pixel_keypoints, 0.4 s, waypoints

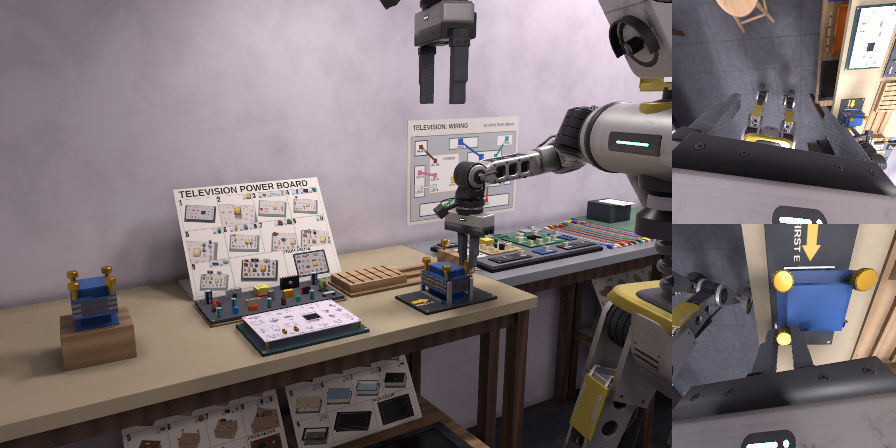R 318 90 1352, 2 98 22, -64 -15 75, 18. L 152 -186 813, 2 98 22, -19 -21 96, 110. Base. Camera 489, -2 -98 -22

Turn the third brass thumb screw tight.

R631480500639556495621550504 L605177500
